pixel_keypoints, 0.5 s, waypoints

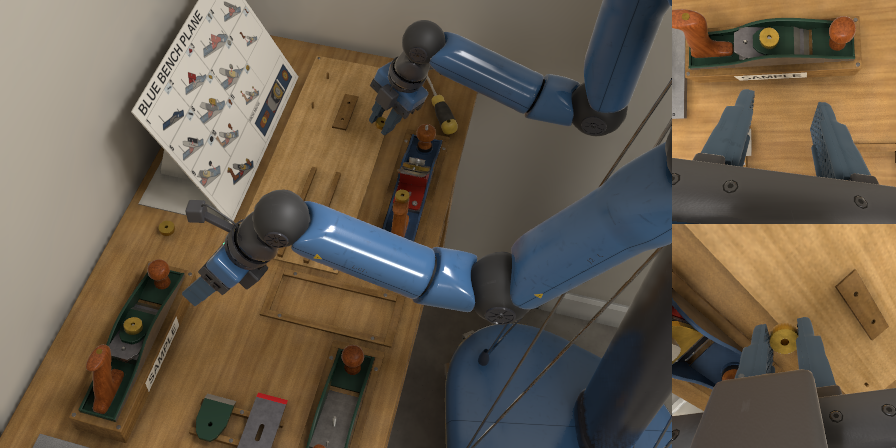R 91 -200 1638, -27 52 81, -68 -70 22, 24. L -198 88 1260, -56 43 71, 43 -58 70, 50. Base. Camera 1269, 0 -60 -80

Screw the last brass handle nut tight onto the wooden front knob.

R595272499598343499580338497 L407538500 B500500500
